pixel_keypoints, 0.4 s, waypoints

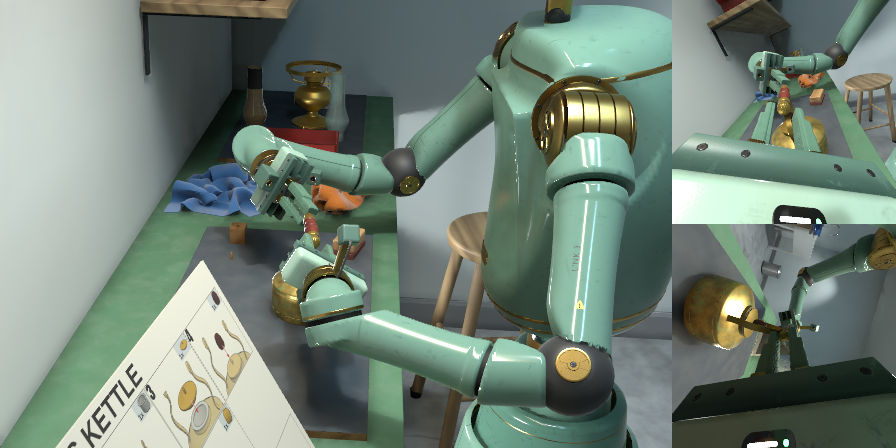R -48 -16 1375, 45 54 -71, 52 -81 -28, 14. L -29 35 1261, -13 -39 91, 83 46 32, 26. Base. Camera 681, 4 -92 -39

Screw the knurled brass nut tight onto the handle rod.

R440427500466491499473476501 L489591500494528494464542505 B500500500
